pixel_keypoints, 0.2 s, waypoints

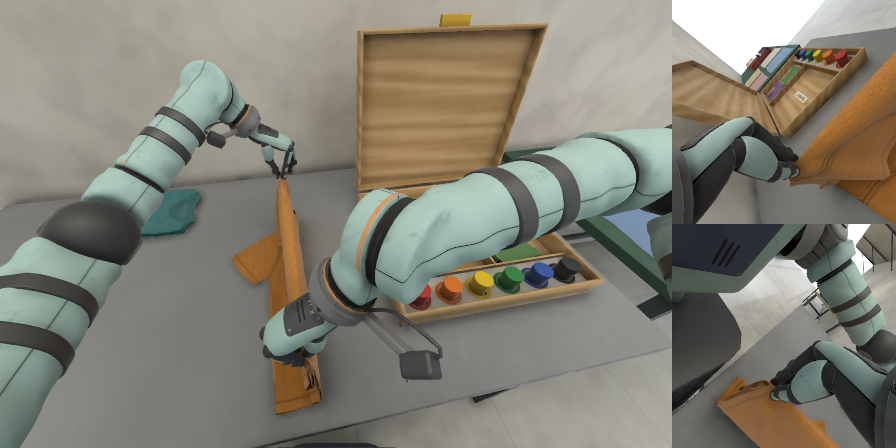R -44 160 304, 0 69 72, -98 15 -14, 0, tips 10 31 106, 18 41 105, 3 43 106. L -119 -114 564, 0 69 72, -98 14 -14, 0, tips 12 -29 106, 19 -40 105, 4 -43 106. Base. Head 0 35. Camera 509, 0 -69 -72

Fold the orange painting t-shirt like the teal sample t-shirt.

R435640512462698508446703509t504515495i499491497m500494497 L430352504435429504447428505t502482494i498507497m500505498 B500500500 E501500
